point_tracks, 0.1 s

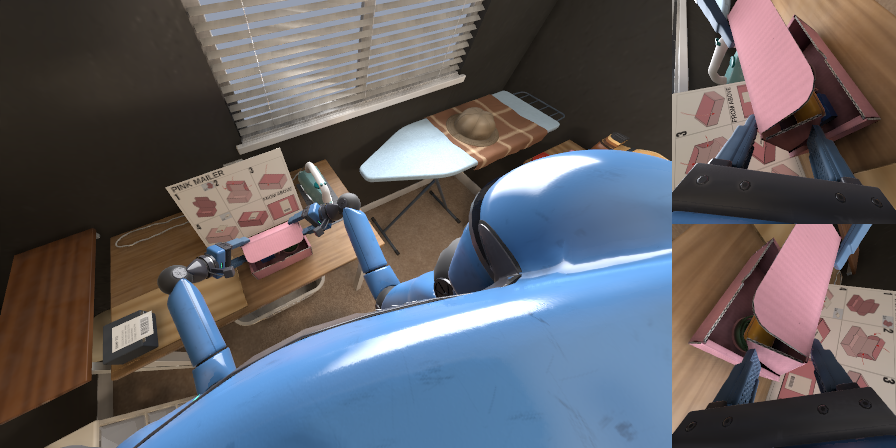R -137 8 824, -79 30 53, -60 -56 -57, 62. L -317 88 774, 45 -25 86, -19 91 37, 62. Base. Camera 861, 0 -52 -86
0: (322.5, 214.5, 0.760)
1: (305.2, 231.2, 0.847)
2: (289.7, 218.7, 0.800)
10: (211.2, 262.6, 0.671)
11: (242.7, 258.6, 0.789)
12: (243.6, 238.0, 0.759)
base: (0.000, 0.000, 0.000)

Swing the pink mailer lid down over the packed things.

0: (325.0, 221.5, 0.770)
1: (306.5, 235.1, 0.858)
2: (291.8, 223.9, 0.807)
10: (215.6, 269.4, 0.681)
11: (245.2, 262.2, 0.801)
12: (246.4, 243.1, 0.766)
